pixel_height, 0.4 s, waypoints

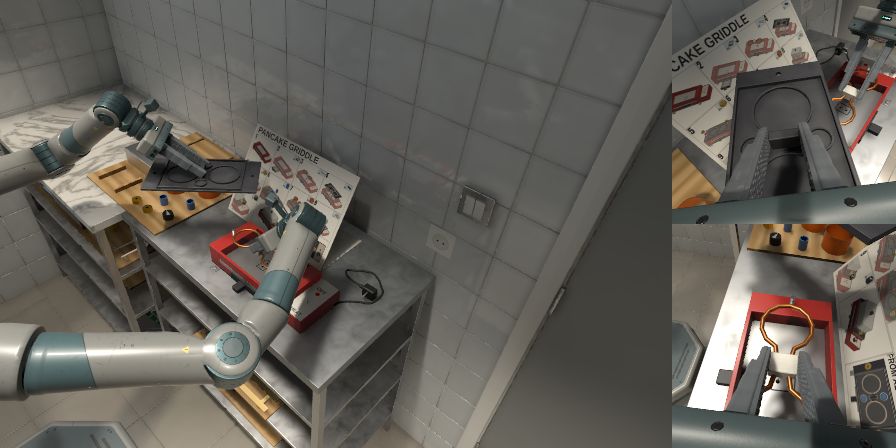R -160 858 915, -50 73 47, 69 0 73, 33. L -332 723 1071, 76 65 3, 3 0 -100, 36. Base. Camera 981, 3 65 76, 100 -5 0

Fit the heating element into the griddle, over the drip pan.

R262253084500498499490 L200166260500500499490 B500500500
